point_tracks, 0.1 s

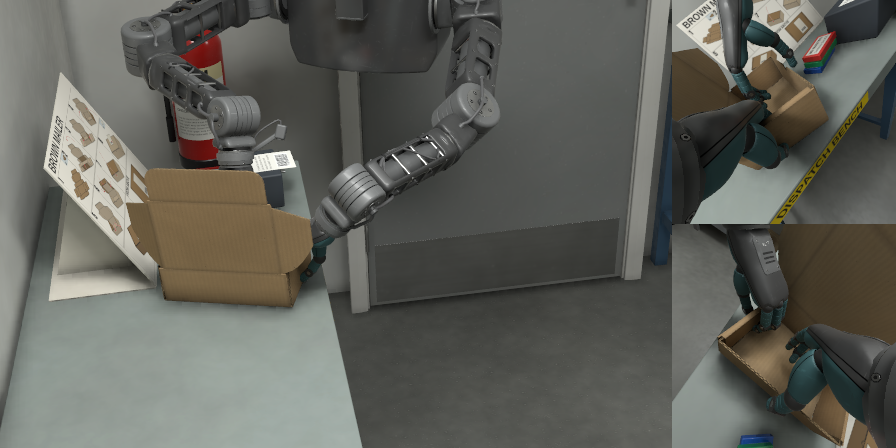R -156 22 1971, 6 71 71, -2 71 -71, 78, tips 15 5 124, 21 109 122, 4 89 125, -13 88 122. L -53 97 1918, 5 85 52, 96 10 -25, 4, tips 16 -52 118, 21 -71 124, 4 -71 123, -13 -70 121. Base. Camera 1897, -5 -86 -51
0: (241.3, 187.1, 1.886)
1: (251.0, 216.3, 2.005)
2: (246.9, 255.2, 1.936)
3: (0.015, 0.005, 0.124)
4: (0.021, 0.109, 0.122)
5: (0.004, 0.089, 0.125)
6: (-0.013, 0.088, 0.122)
10: (300.5, 219.6, 1.856)
11: (311.3, 278.7, 1.915)
12: (298.6, 277.2, 1.921)
13: (0.016, -0.052, 0.118)
14: (0.021, -0.071, 0.124)
15: (0.004, -0.071, 0.123)
16: (-0.013, -0.070, 0.121)
base: (0.000, 0.000, 0.000)

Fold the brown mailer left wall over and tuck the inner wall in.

0: (257.2, 164.2, 1.881)
1: (266.3, 202.8, 1.991)
2: (260.7, 234.1, 1.923)
3: (0.015, 0.006, 0.124)
4: (0.021, 0.090, 0.126)
6: (-0.013, 0.089, 0.122)
10: (300.6, 219.7, 1.856)
11: (310.7, 278.8, 1.915)
12: (299.8, 277.5, 1.921)
13: (0.019, -0.070, 0.108)
14: (0.020, -0.049, 0.117)
15: (0.004, -0.063, 0.121)
16: (-0.013, -0.066, 0.120)
